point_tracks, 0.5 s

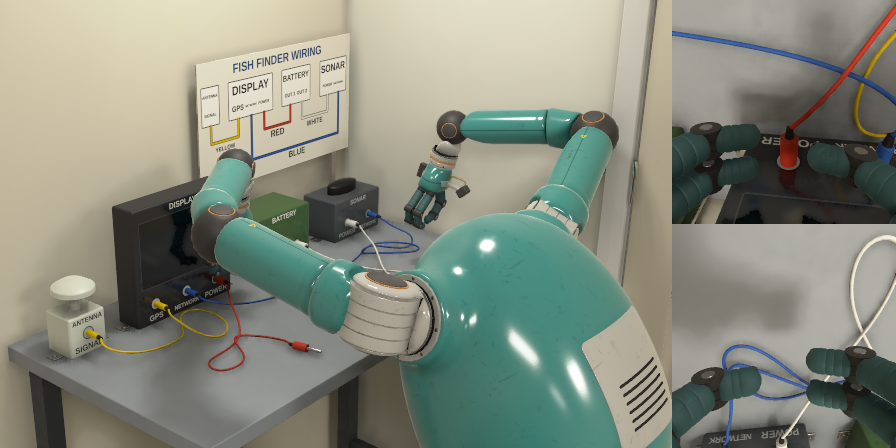R 189 2 2233, -26 88 39, -58 18 -79, 27, tips 0 -23 129, 12 22 130, -12 22 130. L -211 93 2020, -10 85 52, -65 34 -68, 29, tips 0 23 129, 12 -23 131, -12 -23 131. Base. Camera 869, 1 -94 -35
0: (436.5, 175.0, 2.186)
1: (425.8, 222.0, 2.252)
2: (414.8, 226.0, 2.214)
3: (0.000, -0.023, 0.129)
4: (0.012, 0.022, 0.130)
5: (-0.012, 0.022, 0.130)
10: (232.1, 218.2, 1.958)
11: (220.5, 274.0, 2.003)
12: (238.3, 264.9, 2.037)
13: (0.000, 0.023, 0.129)
14: (0.012, -0.023, 0.131)
15: (-0.012, -0.023, 0.131)
base: (0.000, 0.000, 0.000)

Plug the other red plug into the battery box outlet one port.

0: (434.0, 176.5, 2.177)
1: (423.4, 223.5, 2.243)
2: (412.3, 227.6, 2.205)
4: (0.012, 0.021, 0.130)
5: (-0.012, 0.022, 0.131)
10: (231.1, 218.3, 1.943)
11: (220.3, 274.3, 1.990)
12: (237.4, 265.3, 2.022)
13: (0.000, 0.022, 0.129)
14: (0.012, -0.022, 0.131)
15: (-0.012, -0.021, 0.131)
